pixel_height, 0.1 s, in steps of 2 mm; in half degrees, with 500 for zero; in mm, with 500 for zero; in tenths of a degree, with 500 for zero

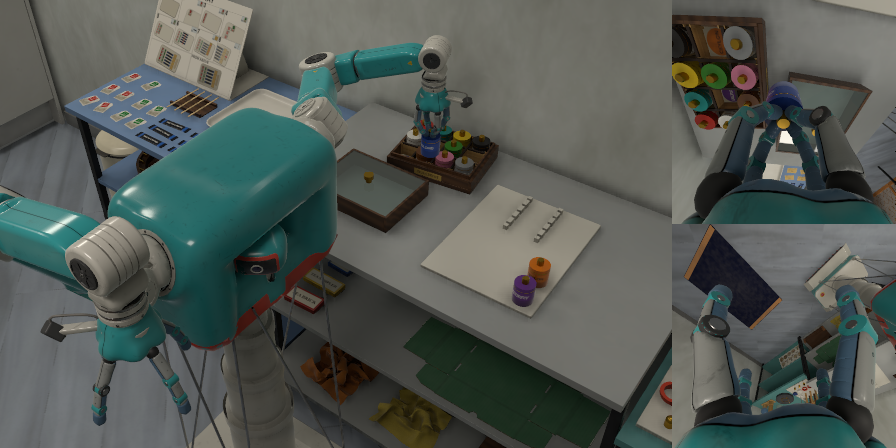R -271 803 647, 0 100 0, 60 0 80, 126, tips 0 -73 123, 72 0 123, 0 72 123, -72 0 123. L 204 1116 1661, 0 100 -1, 27 -1 -96, 10, tips 0 11 123, 12 0 123, 0 -12 123, -12 0 123. Base. Camera 2109, -2 65 76, 100 3 0

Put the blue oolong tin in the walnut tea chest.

R143377653i500500500r500500500 L421123491501500499490t500486492i482500489m500520488r519500488 B500500500
